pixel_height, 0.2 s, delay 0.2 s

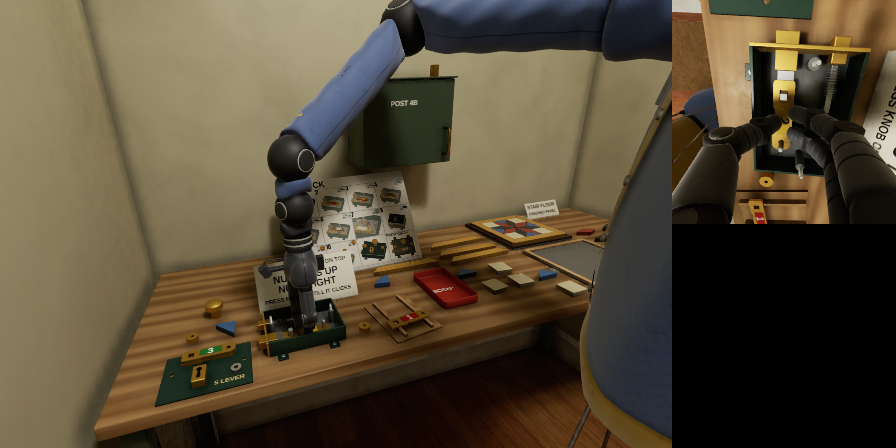R -87 449 618, 2 100 -5, -28 6 96, 6, tips 0 -14 176, 15 14 177, -15 15 177. Base. Camera 484, -2 34 94, 100 5 0

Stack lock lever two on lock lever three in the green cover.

R305317047500500500494t500510496i500492498m500492498 B500500500
